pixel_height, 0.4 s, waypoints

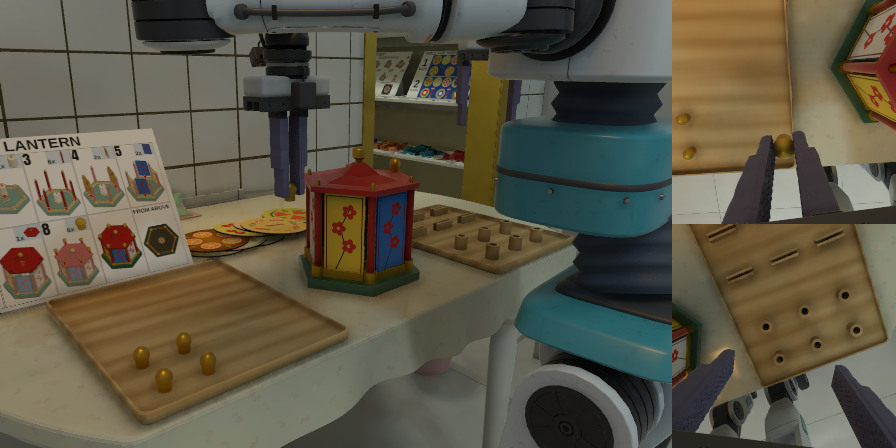R 317 102 1138, 0 100 0, 98 0 19, 100. L -70 179 802, 0 100 -1, 70 0 72, 20. Base. Camera 391, 0 28 96, 100 -1 0

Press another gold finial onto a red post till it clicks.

R485118289500500500500 L319145258501500500480 B500500500
